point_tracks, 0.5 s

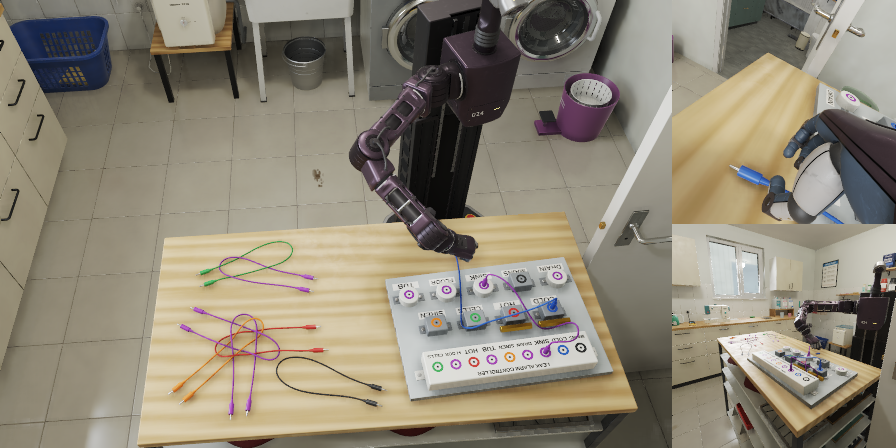R 336 73 1678, 2 35 93, 100 -3 -1, 12, tips 14 22 91, 15 57 91, 5 36 63, -8 33 56, -18 33 49. Base. Camera 1427, -3 -61 -79
0: (465.6, 234.7, 1.566)
1: (451.8, 249.7, 1.678)
2: (463.5, 249.3, 1.678)
3: (0.014, 0.022, 0.091)
4: (0.015, 0.057, 0.091)
5: (0.005, 0.036, 0.063)
6: (-0.008, 0.033, 0.056)
7: (-0.018, 0.033, 0.049)
base: (0.000, 0.000, 0.000)

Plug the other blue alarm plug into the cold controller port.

0: (464.9, 236.7, 1.574)
1: (451.2, 251.1, 1.687)
2: (462.8, 250.6, 1.687)
4: (0.014, 0.058, 0.091)
5: (0.005, 0.037, 0.063)
